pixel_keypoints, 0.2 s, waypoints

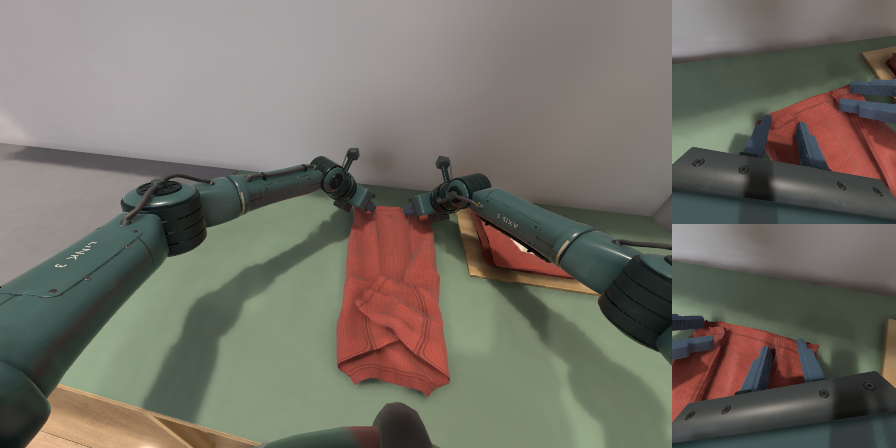R 212 -40 732, -23 12 97, 95 -21 25, 35. L 79 -53 738, 48 24 84, 73 42 -54, 36. Base. Head 11 39. Camera 457, 0 -78 -63

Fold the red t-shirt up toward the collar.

R606465500 L508450503
